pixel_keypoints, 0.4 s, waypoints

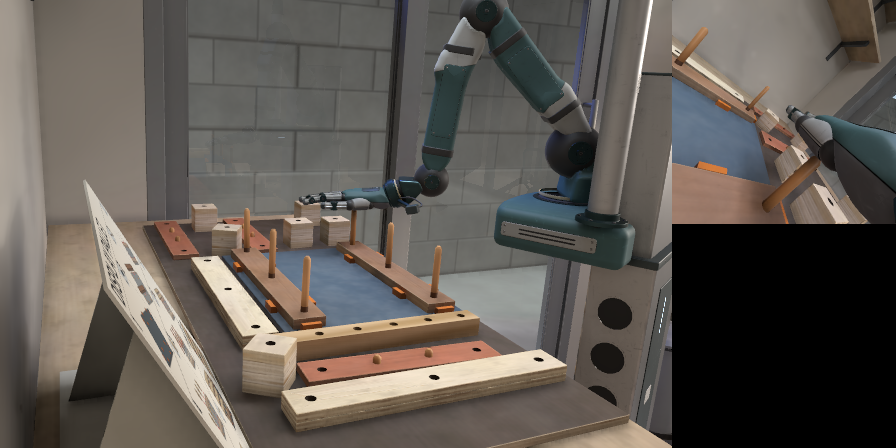R 4 17 1388, -51 82 26, -85 -52 -2, 29, tips 55 104 74, 27 143 97, 4 154 102. Base. Camera 414, 5 -97 -24

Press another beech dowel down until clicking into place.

R530427496509502496494487496t500500499i500500500m499499500 B500500499
